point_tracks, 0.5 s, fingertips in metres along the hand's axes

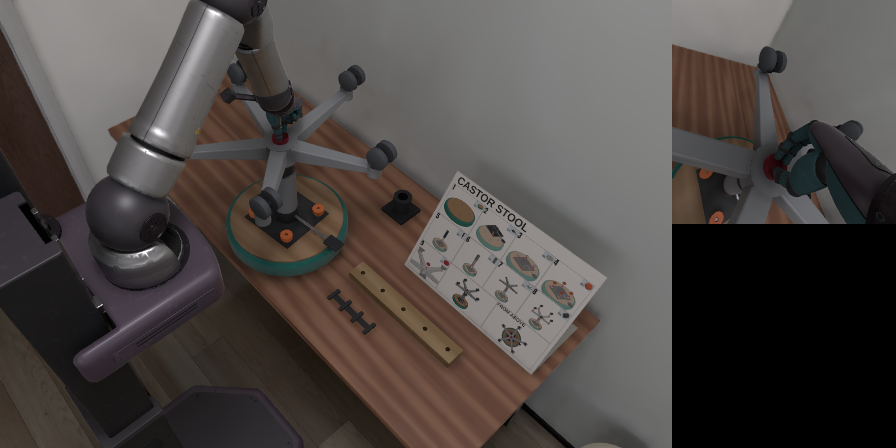R -134 -221 1389, -1 64 77, 7 -77 64, 10, tips 15 35 124, 24 59 125, 6 60 125, -10 40 66, -22 39 59. Base. Camera 1307, 1 -64 -77
0: (275.2, 89.8, 1.297)
1: (278.0, 134.8, 1.380)
2: (279.6, 126.6, 1.399)
3 thumb: (0.015, 0.035, 0.124)
4 index: (0.024, 0.059, 0.125)
5 middle: (0.006, 0.060, 0.125)
6 ring: (-0.010, 0.040, 0.066)
7 little: (-0.022, 0.039, 0.059)
base: (0.000, 0.000, 0.000)

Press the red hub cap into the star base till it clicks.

0: (274.9, 88.3, 1.293)
1: (278.0, 132.3, 1.379)
2: (279.1, 126.5, 1.392)
3 thumb: (0.015, 0.034, 0.124)
4 index: (0.023, 0.059, 0.126)
5 middle: (0.006, 0.060, 0.126)
7 little: (-0.021, 0.039, 0.060)
